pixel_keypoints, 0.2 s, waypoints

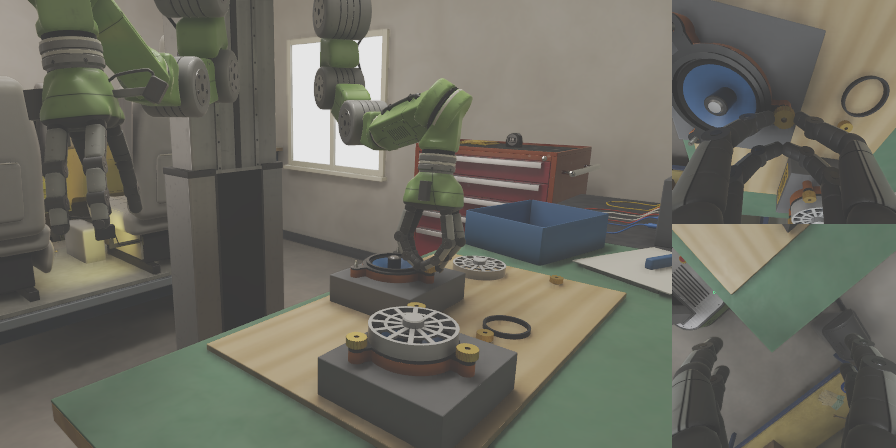R -257 -15 547, 12 98 15, 17 13 -98, 126, tips 18 -74 147, 18 74 147, -18 74 147, -18 -74 147. L 149 65 821, -9 99 9, 85 13 -51, 18, tips 18 17 147, 18 -17 146, -18 -7 143, -18 5 142. Base. Camera 351, 1 -97 -23

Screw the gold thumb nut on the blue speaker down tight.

R246313500 L597450498588559507580553507t501488495i500514494m500505498r500494498
